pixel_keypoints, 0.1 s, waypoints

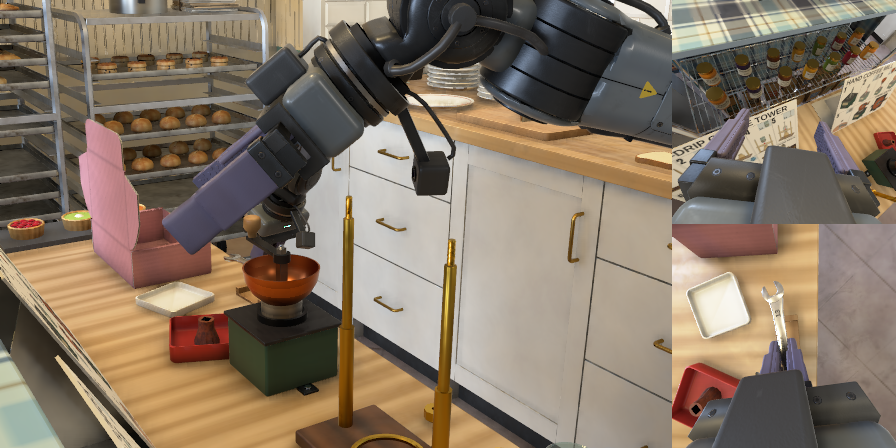R -126 71 1395, -30 77 56, 73 -19 65, 12. L -90 -14 563, -77 60 21, 2 -30 95, 94. Base. Camera 564, 1 -95 -31

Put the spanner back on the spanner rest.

R441507508420588514430584507 L503303500382436500354506500 B500500500
